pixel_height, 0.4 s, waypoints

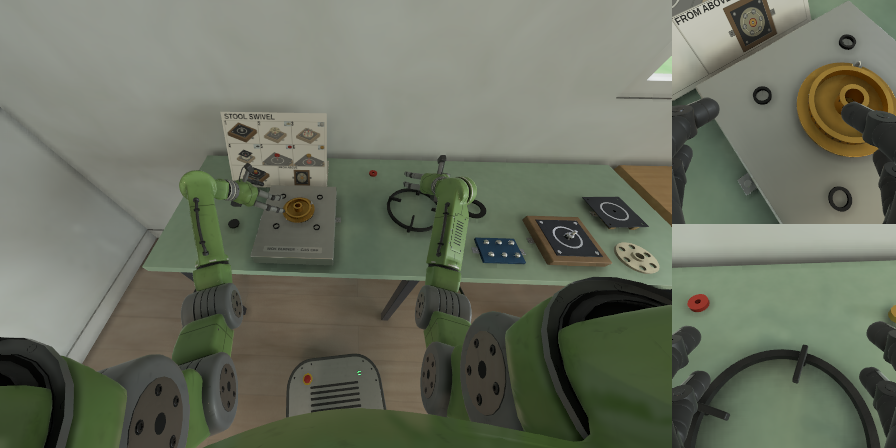R 328 580 622, 4 58 82, 100 0 -4, 115, tips 18 -65 147, 18 65 147, -18 65 147, -18 -65 147. L -239 585 546, 44 71 55, 78 1 -63, 84, tips 18 47 146, 18 -53 147, -18 -77 145, -18 77 145. Base. Camera 724, 0 81 58, 100 0 0

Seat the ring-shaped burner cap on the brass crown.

R461189111500536500501i500500500m500500500r500500500 L244188168515472490499t500500500i500500500m500500500r500501500
